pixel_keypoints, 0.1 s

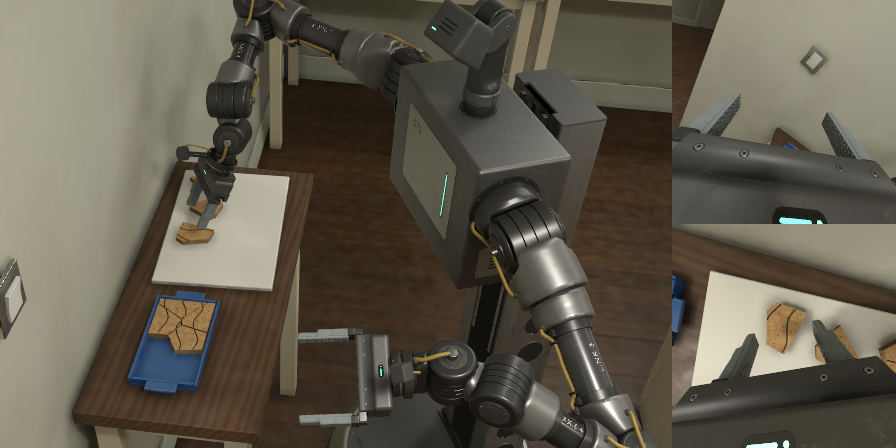R -308 -27 1953, -43 77 46, -39 -62 68, 73. L -42 223 1271, -100 4 0, -4 -91 42, 110. Camera 1325, 4 -76 -64

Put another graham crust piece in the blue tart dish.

R386395530378479527359446522 L552723500469664500471795500
